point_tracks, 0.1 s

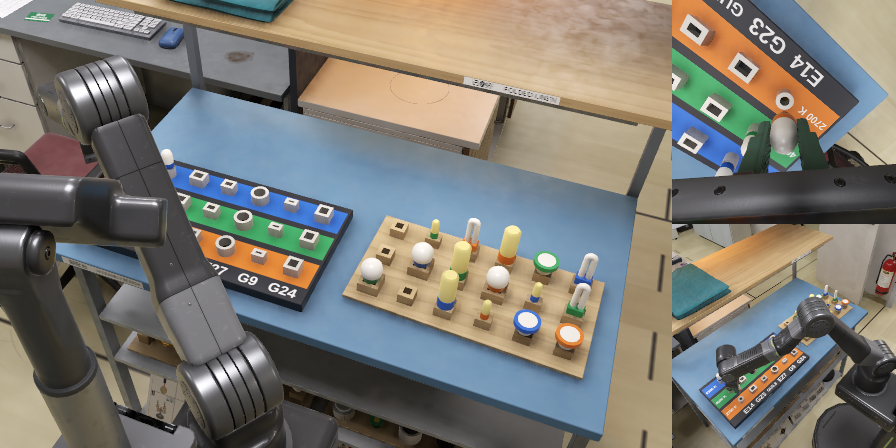R -442 -94 1486, 0 70 71, -92 27 -28, 25. Base. Camera 1997, 1 -70 -71
0: (106.4, 130.6, 1.400)
1: (130.2, 174.2, 1.492)
2: (108.3, 179.8, 1.480)
base: (0.000, 0.000, 0.000)

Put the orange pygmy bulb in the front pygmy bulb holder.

0: (106.6, 131.6, 1.403)
1: (124.3, 176.6, 1.491)
2: (114.6, 179.1, 1.485)
